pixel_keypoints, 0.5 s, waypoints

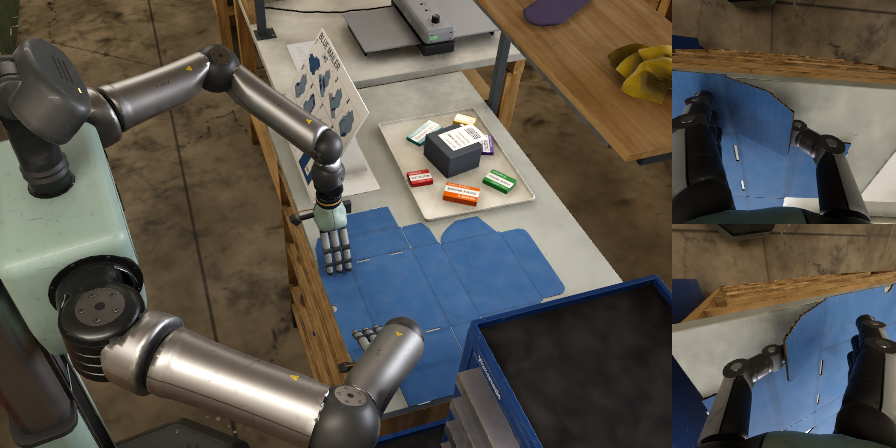R 85 307 1398, -12 35 93, -25 -92 32, 60, tips 0 6 133, 23 84 142, 0 84 142, -23 84 142. L -15 50 1644, 1 70 71, -28 -68 68, 62, tips 0 -3 138, 23 -83 143, 0 -83 143, -23 -83 143. Base. Camera 1225, -1 -70 -72

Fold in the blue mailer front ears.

R535637537540715498528669524t500497502i500500500m500500500r500500500 L495488484490515489499556488t500499500i500495496m500495496r500494496 B500500500
